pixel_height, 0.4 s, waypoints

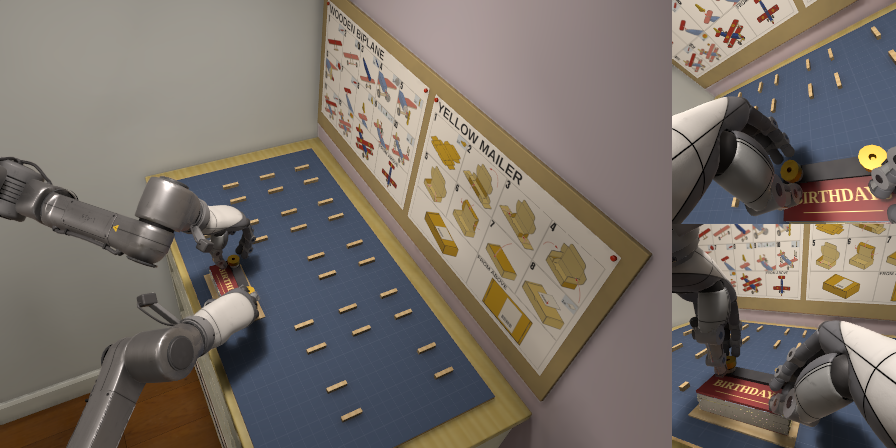R -140 805 590, -10 76 64, 87 -25 43, 4, tips 17 40 135, 25 60 136, 7 61 135, -11 43 72. L -154 794 694, 1 100 -1, -65 0 -76, 32, tips 15 -27 134, 25 -75 136, 7 -75 136, -11 -44 71. Base. Camera 868, 5 70 71, 100 -7 0

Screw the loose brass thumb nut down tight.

R232303058499499501502t500499501i500500500m500501500r500500500 L232257075501465500499t500500500i501500500m500499500r500500500 B500500500
